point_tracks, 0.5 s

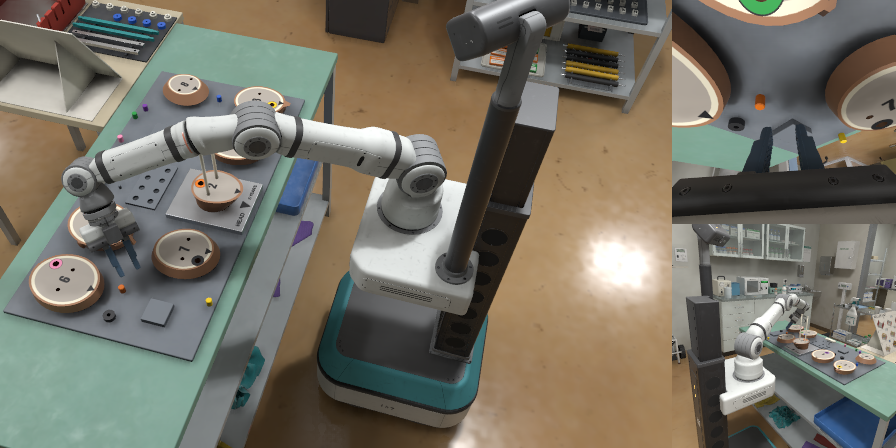R -462 96 1440, 29 87 40, 83 -43 35, 26. Base. Camera 1293, 3 -61 -79
0: (103.7, 218.9, 1.392)
1: (117.0, 271.0, 1.432)
2: (136.7, 261.4, 1.448)
base: (0.000, 0.000, 0.000)

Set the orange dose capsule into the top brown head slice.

0: (93.3, 224.8, 1.396)
1: (105.0, 278.2, 1.426)
2: (125.4, 269.6, 1.441)
